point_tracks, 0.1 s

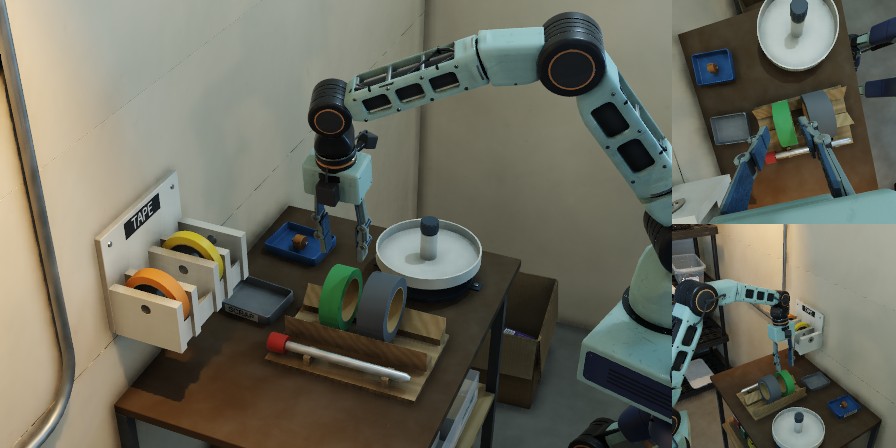R 12 33 1728, 7 73 68, 92 22 -32, 52. Base. Camera 1176, -1 -83 -56
0: (337.7, 188.4, 1.646)
1: (322.6, 237.9, 1.739)
2: (362.4, 247.6, 1.716)
base: (0.000, 0.000, 0.000)

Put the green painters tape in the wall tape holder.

0: (337.5, 199.9, 1.664)
1: (322.6, 248.3, 1.757)
2: (362.0, 258.0, 1.734)
